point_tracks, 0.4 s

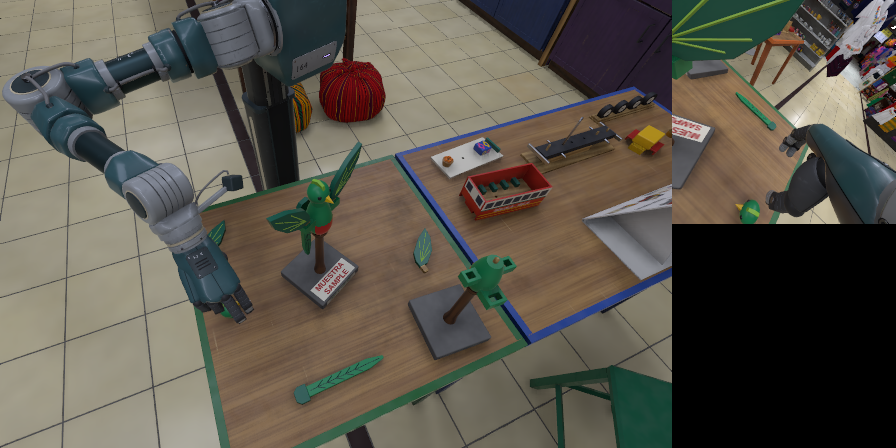R -183 126 629, 1 54 84, 56 69 -45, 57, tips 15 11 124, 24 83 125, 7 83 125, -10 40 66, -21 39 60. Base. Camera 748, 3 -58 -81
0: (212.9, 263.7, 0.528)
1: (223.7, 277.2, 0.646)
2: (242.5, 311.1, 0.611)
3: (0.015, 0.011, 0.124)
4: (0.024, 0.083, 0.125)
5: (0.007, 0.083, 0.125)
6: (-0.010, 0.040, 0.066)
7: (-0.021, 0.039, 0.060)
base: (0.000, 0.000, 0.000)

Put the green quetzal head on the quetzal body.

0: (207.4, 261.3, 0.605)
1: (214.3, 275.9, 0.721)
2: (231.1, 305.7, 0.686)
3: (0.015, 0.010, 0.124)
